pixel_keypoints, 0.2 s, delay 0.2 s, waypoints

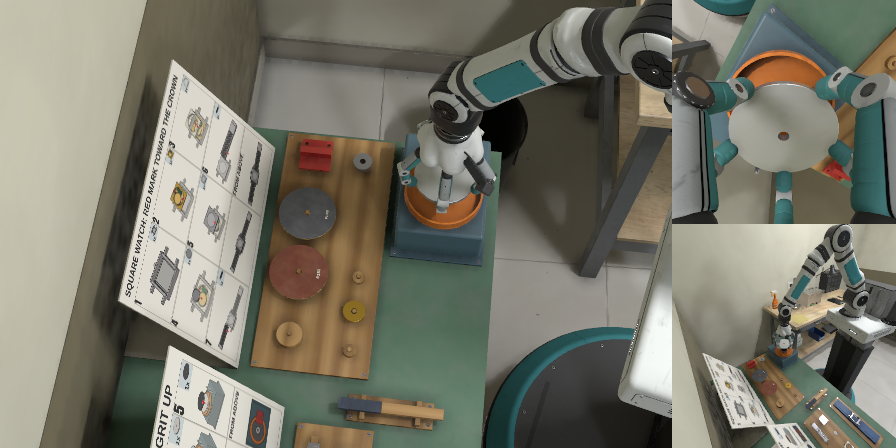R 178 -80 1826, 1 43 90, -90 -38 19, 92, tips 0 -53 146, 52 -16 146, 31 44 146, -32 44 146, -52 -17 146. Base. Camera 1778, -1 -43 -90

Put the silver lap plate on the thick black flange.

R614373503637443504582410502t500515497i479506496m489483496r512482496l520510496 B501500500
